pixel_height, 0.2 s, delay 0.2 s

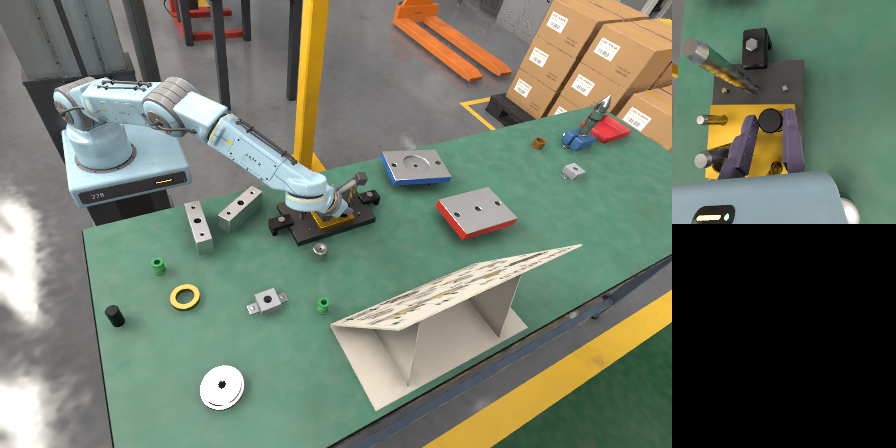R 121 702 678, 57 69 44, 61 0 -79, 29. Camera 765, 10 74 66, 99 -13 0

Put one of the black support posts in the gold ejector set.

R344207077500500500499
